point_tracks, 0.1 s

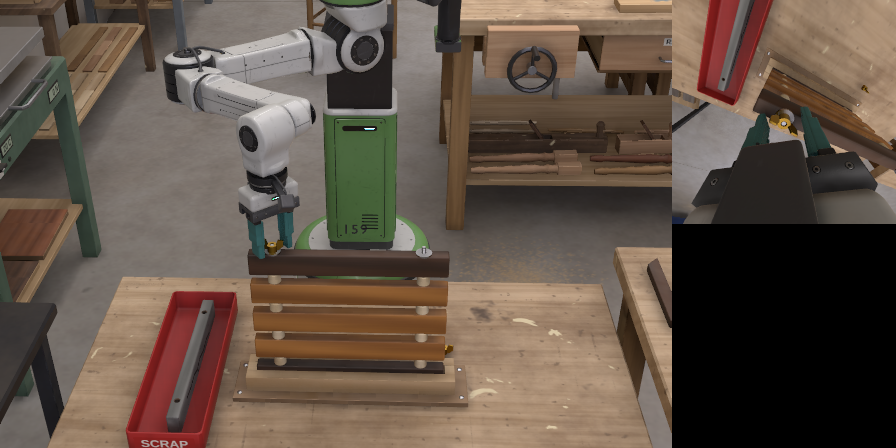R -114 36 1653, 2 85 53, 82 -32 48, 47. Base. Camera 1967, -2 -85 -53
0: (267.0, 184.8, 1.589)
1: (255.1, 249.6, 1.637)
2: (287.0, 237.2, 1.669)
base: (0.000, 0.000, 0.000)

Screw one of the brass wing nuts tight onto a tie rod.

0: (266.8, 184.7, 1.588)
1: (264.6, 245.7, 1.645)
2: (277.4, 240.8, 1.658)
